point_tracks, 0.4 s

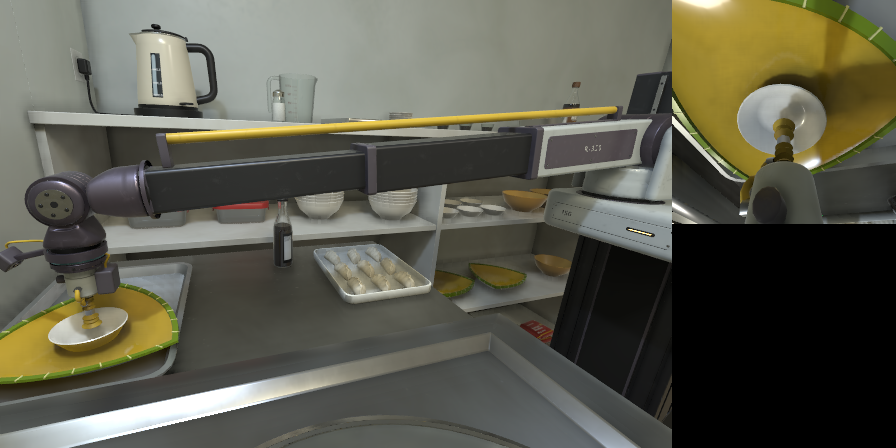R -368 151 487, -4 96 28, -32 -28 90, 40. Camera 330, 4 -96 -28
0: (76.4, 248.7, 0.453)
1: (83.7, 335.0, 0.459)
2: (97.9, 312.6, 0.514)

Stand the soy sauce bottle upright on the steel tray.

0: (109.3, 193.9, 0.472)
1: (116.0, 277.5, 0.479)
2: (126.4, 261.8, 0.533)
